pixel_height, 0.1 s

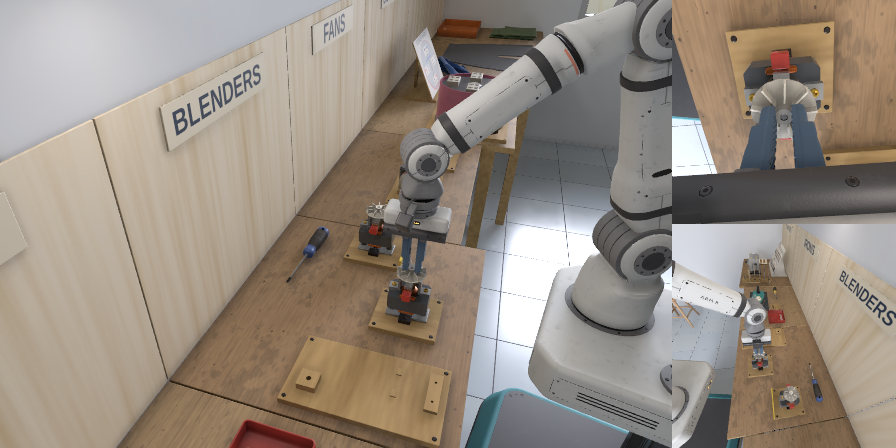R 144 558 720, 0 100 0, -95 0 32, 12. Camera 695, 0 55 84, 100 0 0

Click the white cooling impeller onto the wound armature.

R411262138500500499488
